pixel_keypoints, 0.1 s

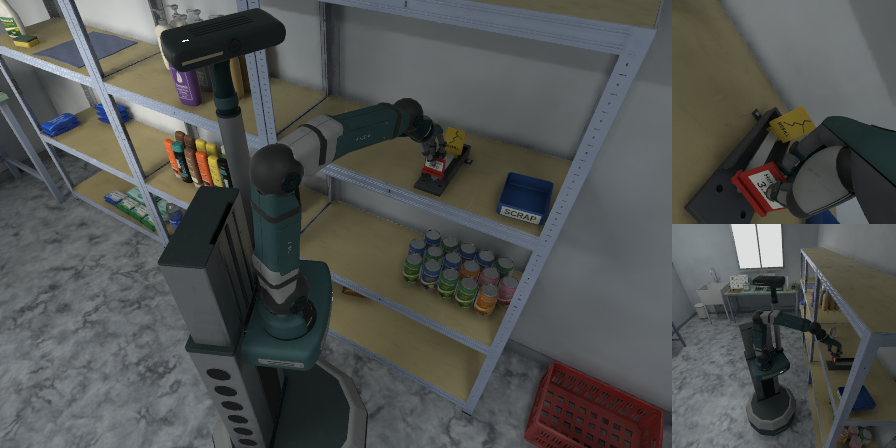R 268 -174 1164, 30 73 62, 52 -67 53, 0, tips 15 40 123, 21 54 125, 3 55 125. Base. Camera 768, -2 -72 -69

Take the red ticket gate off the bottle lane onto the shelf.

R585328508591388510595378512t506535480i498474486m502486492 B500500500
